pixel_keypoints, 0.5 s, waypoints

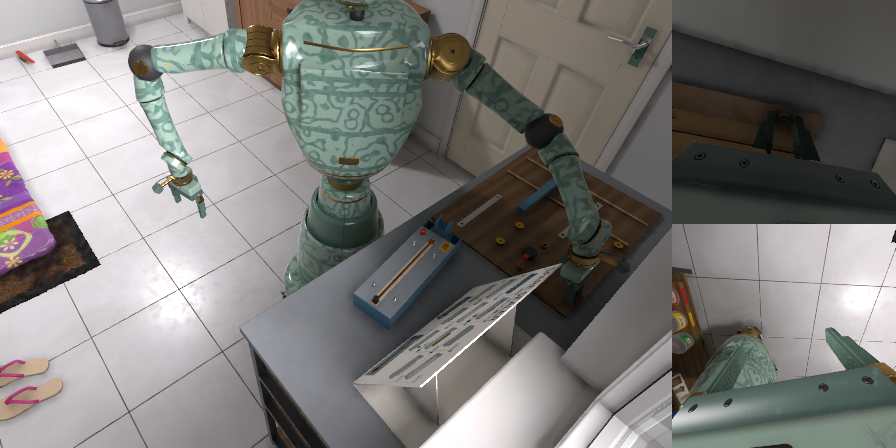R -493 -59 1553, -3 68 73, -82 -44 37, 110. L 612 183 1178, 14 80 58, -75 47 -47, 23. Base. Camera 1798, 3 -68 -73

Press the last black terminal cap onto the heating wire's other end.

R347433500 L743554503733610507738603498 B500500500
